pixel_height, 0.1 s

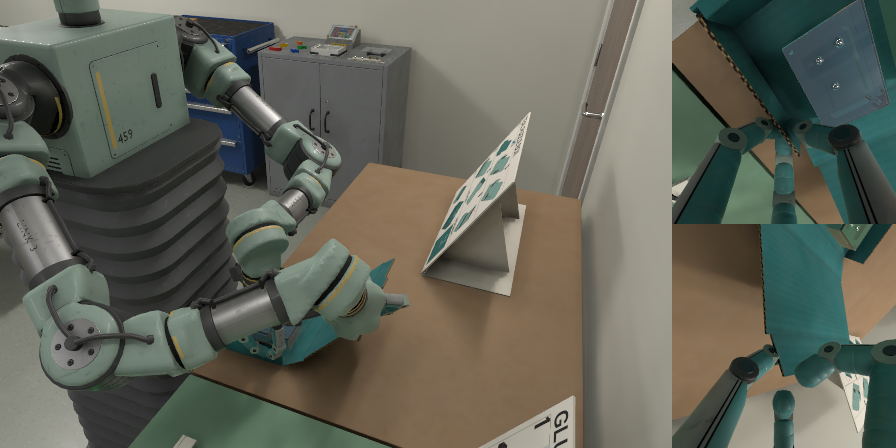R 50 553 601, 23 79 57, 29 -61 73, 10, tips 0 0 147, 17 9 108, -17 10 109. L -115 650 628, 0 100 1, 38 -1 93, 0, tips 0 10 145, 5 -3 145, -5 -3 145. Base. Camera 688, 0 53 85, 100 -1 0

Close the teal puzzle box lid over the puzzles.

R377332112494500502501t500501500i500500501m500500500 L267349038499500501500t500501500i501500500m499500500 B500500500
